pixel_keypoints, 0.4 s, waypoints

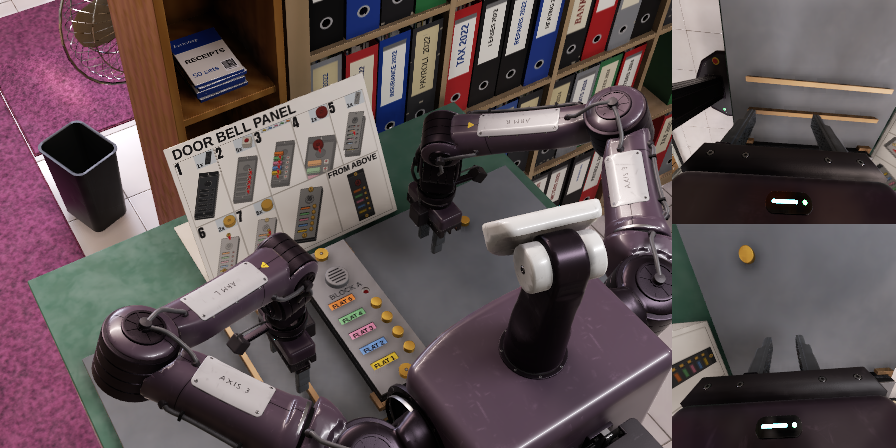R 180 29 1747, 0 64 77, 50 66 -56, 33. L -78 236 1523, 0 64 77, -51 -66 55, 80. Base. Camera 1441, 0 -64 -77

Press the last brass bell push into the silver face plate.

R637403536622452534637478535 L449649500438676500467742500 B500500500
